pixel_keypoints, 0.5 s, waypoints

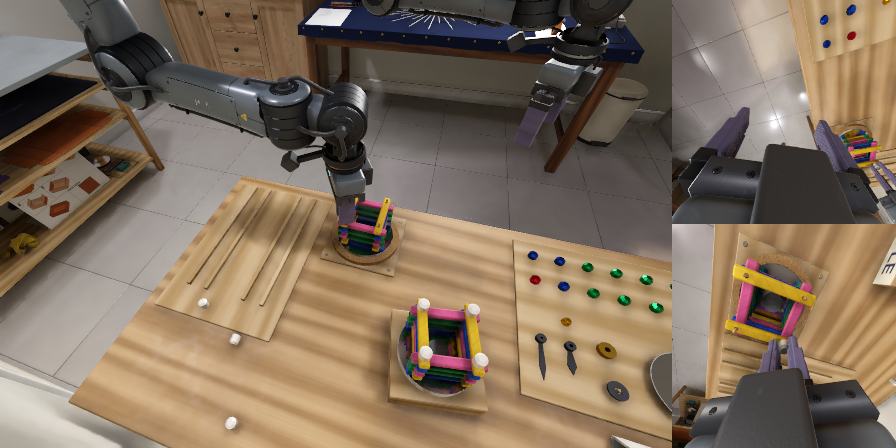R 17 -20 601, 3 65 76, 21 74 -64, 14. L 375 -182 580, 3 65 76, -71 55 -44, 94. Base. Camera 556, -3 -65 -76

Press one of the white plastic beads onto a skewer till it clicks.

R507409500506470507511496494 L733254500 B500500500
